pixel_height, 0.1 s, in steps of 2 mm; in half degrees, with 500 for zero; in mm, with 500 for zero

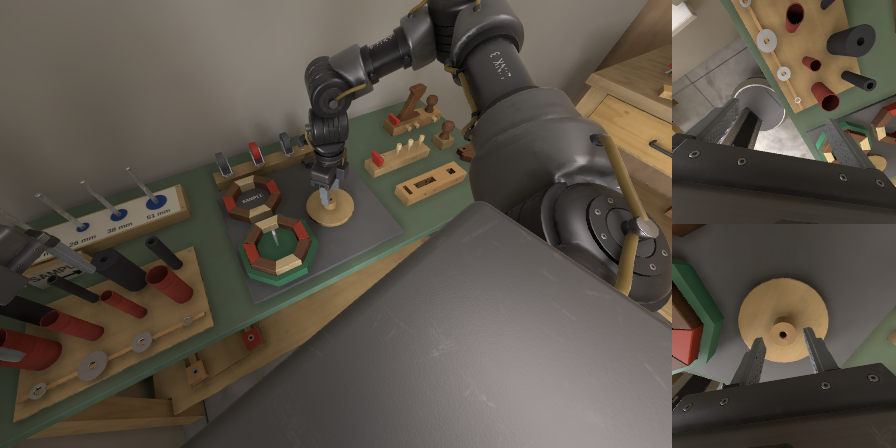R -16 532 477, 0 100 0, 40 0 92, 50. L -386 353 114, 0 100 0, 23 0 97, 110. Camera 1463, 0 82 58, 100 0 0

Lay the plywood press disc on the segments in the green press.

R329197457 L048305555
